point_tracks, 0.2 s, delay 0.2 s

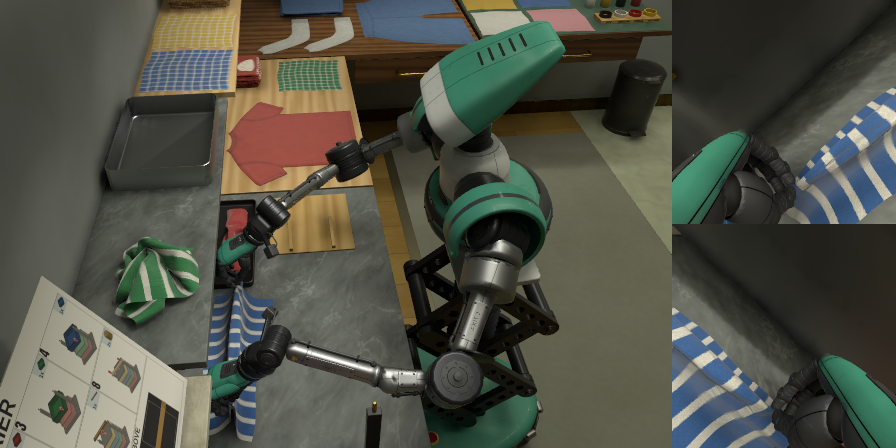R -246 141 1515, -2 75 66, -98 12 -17, 0, tips 16 44 122, 21 56 125, 4 53 124, -12 50 122, -27 52 110. L -219 359 1272, -1 75 66, 100 2 -1, 0, tips 16 -43 122, 21 -57 125, 4 -56 124, -13 -54 122, -27 -55 109. Base. Camera 1210, 0 -75 -66
0: (230.2, 245.2, 1.435)
1: (238.8, 279.9, 1.516)
2: (230.7, 281.0, 1.513)
3: (0.016, 0.044, 0.122)
4: (0.021, 0.056, 0.125)
5: (0.004, 0.053, 0.124)
6: (-0.012, 0.050, 0.122)
7: (-0.027, 0.052, 0.110)
10: (222.3, 361.8, 1.193)
11: (233.6, 396.9, 1.272)
12: (224.0, 396.7, 1.272)
13: (0.016, -0.043, 0.122)
14: (0.021, -0.057, 0.125)
15: (0.004, -0.056, 0.124)
16: (-0.013, -0.054, 0.122)
17: (-0.027, -0.055, 0.109)
base: (0.000, 0.000, 0.000)

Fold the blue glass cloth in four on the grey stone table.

0: (241.9, 232.5, 1.428)
1: (250.2, 268.1, 1.509)
2: (242.0, 269.2, 1.506)
3: (0.017, 0.052, 0.119)
4: (0.021, 0.048, 0.122)
5: (0.004, 0.052, 0.123)
6: (-0.012, 0.051, 0.122)
10: (236.5, 347.2, 1.186)
11: (247.1, 383.4, 1.265)
12: (237.3, 383.2, 1.265)
13: (0.016, -0.049, 0.119)
14: (0.020, -0.051, 0.123)
